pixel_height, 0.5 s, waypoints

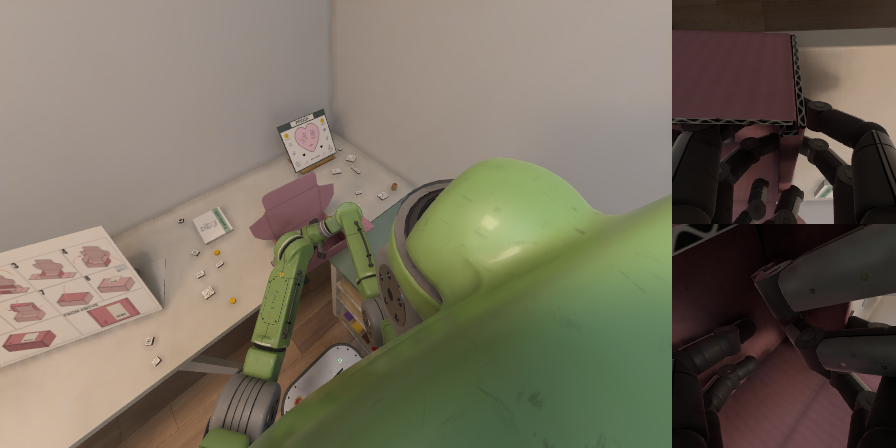R -156 697 393, -77 63 -8, -59 -76 -27, 69, tips 19 -30 145, 18 55 145, -18 31 146, -18 -32 147. L -166 707 343, -26 91 32, -80 -1 -60, 4, tips 18 11 144, 18 -9 141, -18 -9 143, -18 11 144. Base. Head -41 54. Camera 736, 0 81 58, 100 0 0

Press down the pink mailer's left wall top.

R292248032501501496485t500491502i500453496m500504500r500496500 L287261032499500500502t500501500i500499500m500499500r500501500 B501500500
